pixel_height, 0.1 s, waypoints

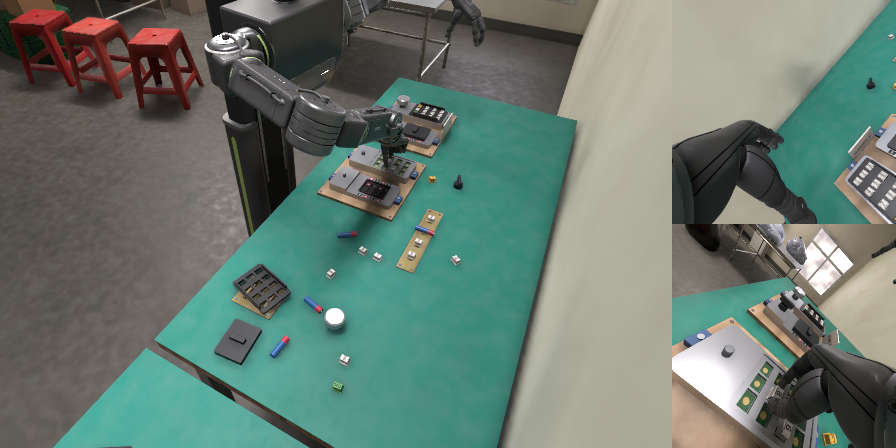R 155 721 961, 0 100 -2, 48 2 88, 8, tips 14 25 105, 13 52 105, 6 38 52, -8 35 47, -19 35 42. L 384 499 1267, 0 100 0, -79 0 62, 81, tips 13 10 103, 18 -89 104, 3 -90 105, -11 -90 102, -24 -88 86. Base. Camera 763, 0 72 70, 100 0 0

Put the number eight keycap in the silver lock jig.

R388158042502500499503t500498500i500502500m500499501r500499501l500500500 L461037264500500500500 B500500500
